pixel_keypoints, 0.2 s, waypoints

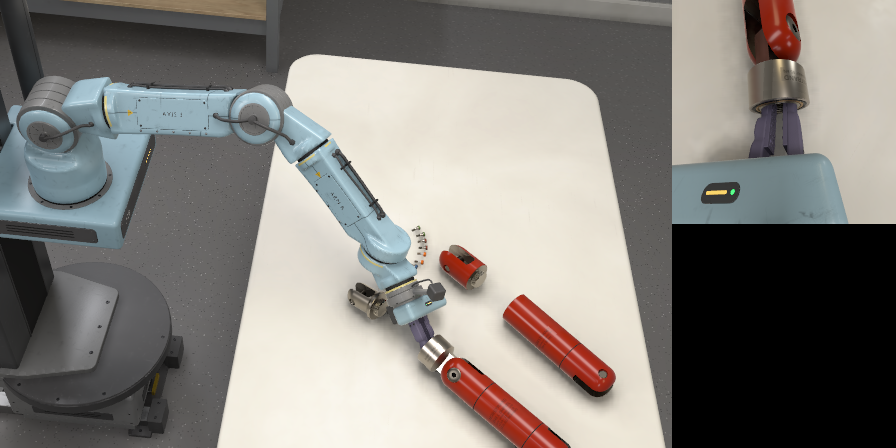R 165 220 1549, 40 91 -10, -68 22 -70, 9. Base. Camera 1317, 6 -67 -74

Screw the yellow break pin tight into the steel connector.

R562591498594678498586685501
